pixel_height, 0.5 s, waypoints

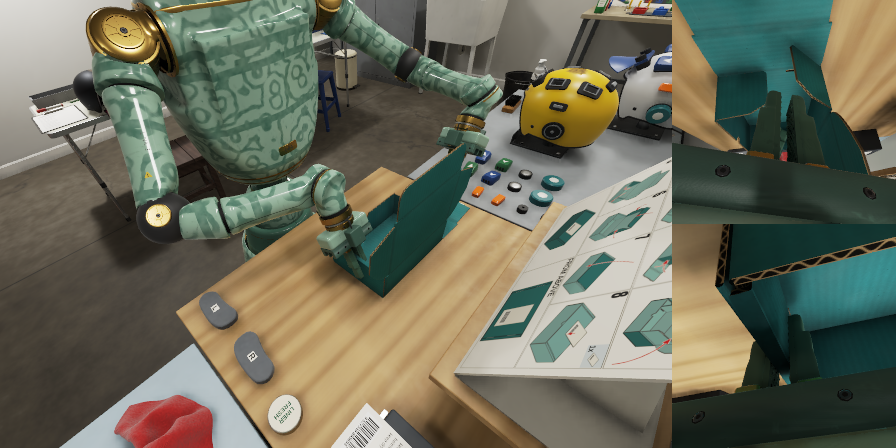R 16 550 425, 33 89 -33, 72 0 70, 9. L 250 481 650, -36 81 -45, 51 -23 -83, 7. Base. Camera 591, -5 69 72, 100 7 0

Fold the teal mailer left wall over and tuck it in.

R360269040500500500497 L454189080526419554501 B500500500
